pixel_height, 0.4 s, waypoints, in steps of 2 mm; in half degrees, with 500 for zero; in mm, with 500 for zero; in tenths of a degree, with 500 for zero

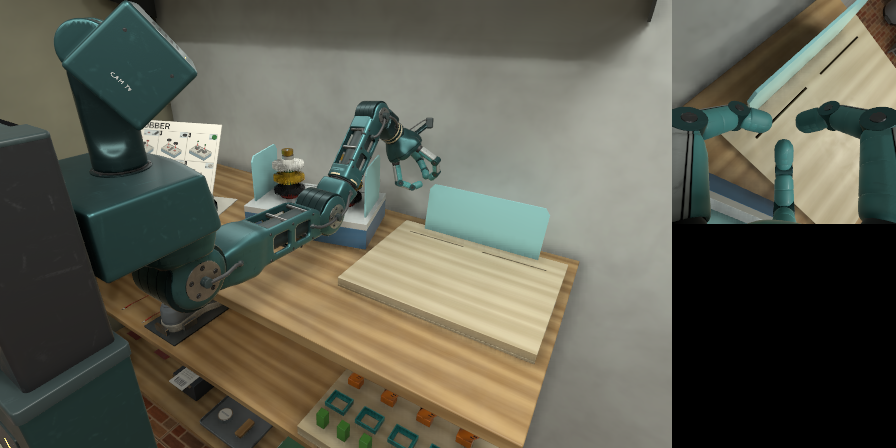R 238 391 1011, 60 79 -11, -23 4 -97, 25, tips 0 -21 136, 18 10 136, -18 11 137. Base. Camera 1366, 0 45 89, 100 0 0

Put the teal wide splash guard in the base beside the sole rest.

R484188487522540475501t500500500i500500500m500500500 B500500500
